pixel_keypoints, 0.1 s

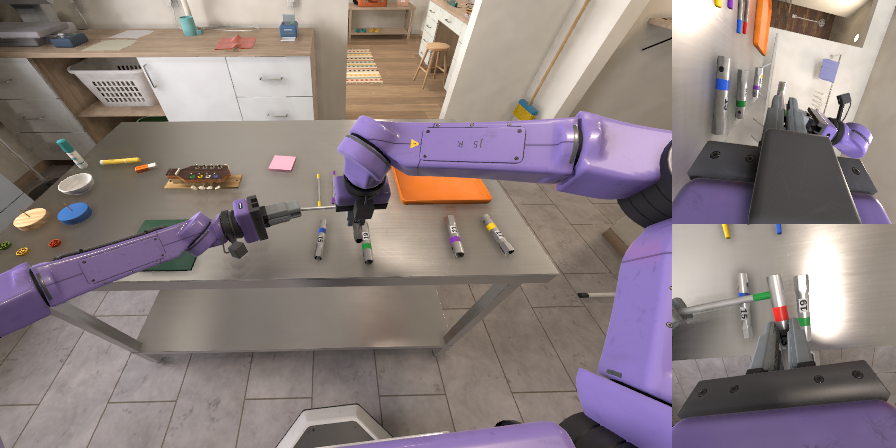R 42 -13 554, -3 45 89, 100 -7 7, 16. L -94 -33 584, 94 -26 23, 0 -66 -75, 7. Camera 521, 0 -66 -75

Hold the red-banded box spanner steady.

R525441499514490500523489499 L407497499459471504461481495
